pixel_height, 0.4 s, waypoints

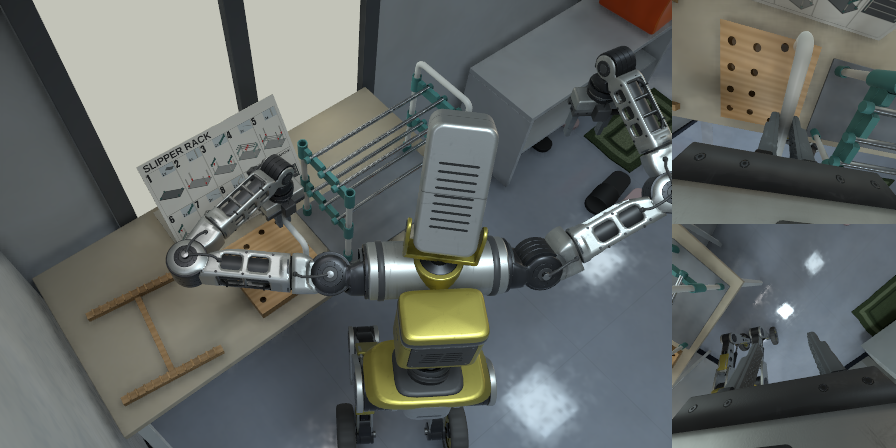R 584 1164 994, 0 100 0, 100 0 6, 64. L -134 1381 879, 0 100 0, 79 0 61, 15. Base. Camera 1573, 0 85 53, 100 0 0

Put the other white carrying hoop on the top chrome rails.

R582128409 L299178330500500500485 B500500500
